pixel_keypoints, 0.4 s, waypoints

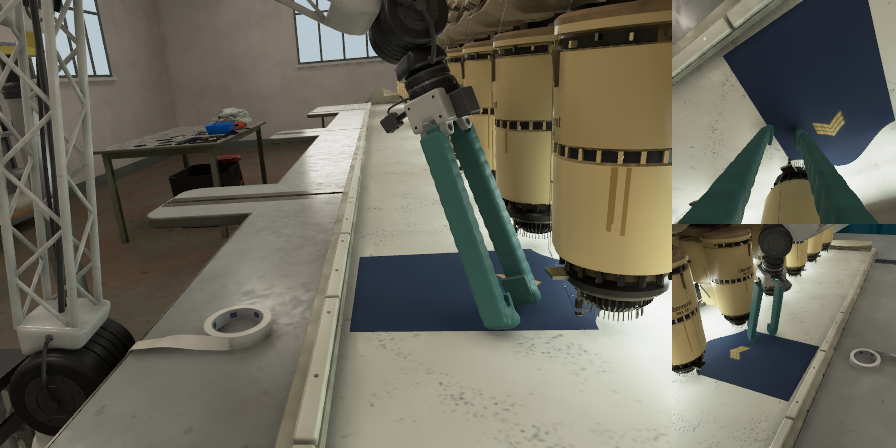R 245 107 678, 36 93 5, 64 -29 71, 55. Camera 352, -8 -95 -30

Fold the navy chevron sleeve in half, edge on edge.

R645497491667629500682605482
